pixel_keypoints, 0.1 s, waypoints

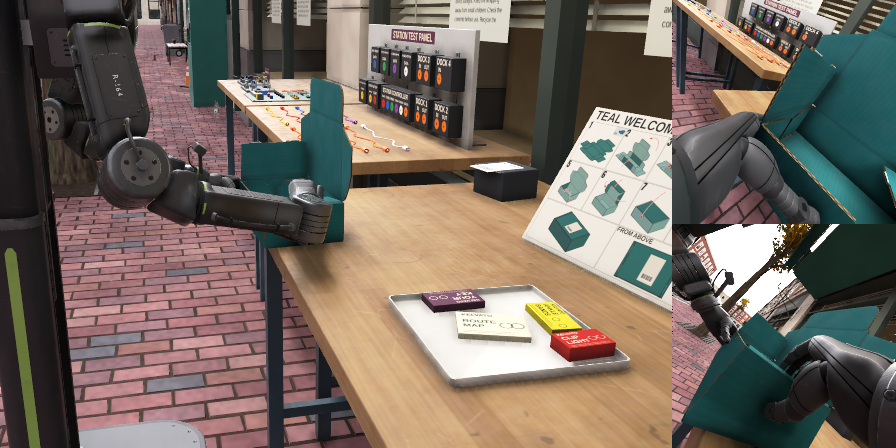R -77 -27 1358, -10 40 91, -2 -91 40, 44, tips 10 8 104, 17 65 105, 3 66 105, -11 65 102, -24 63 92. L -175 -54 1526, 87 48 -14, -26 18 -95, 81, tips 14 20 98, 18 -98 99, 3 -98 101, -10 -99 97, -24 -96 80. Base. Camera 1236, 1 -96 -29

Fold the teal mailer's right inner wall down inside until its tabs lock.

R466431508460497505457463502t504507500i500500500m500500500r500499500l500500500 L375424499411468498429458498t501500500i501519506m501504501r500499500l500500500 B500500500
